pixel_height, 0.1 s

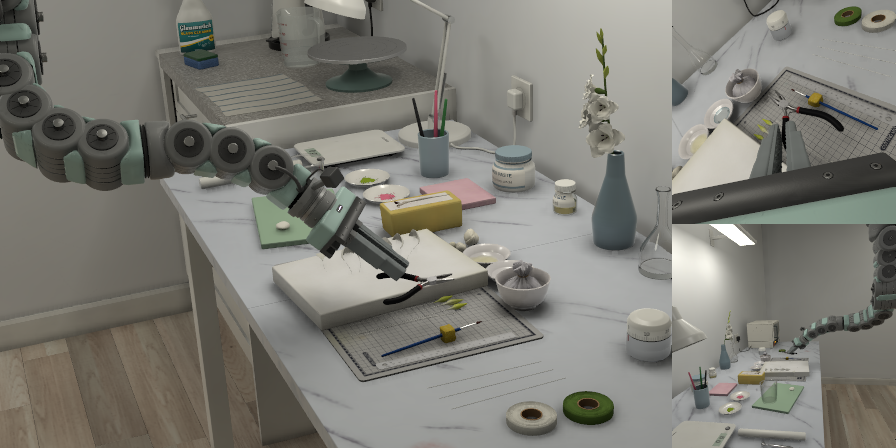R 45 736 1590, 75 64 -14, -33 18 -93, 8. Base. Camera 829, -3 38 92, 100 7 0

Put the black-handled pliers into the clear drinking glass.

R392249108518517497492 B500500500
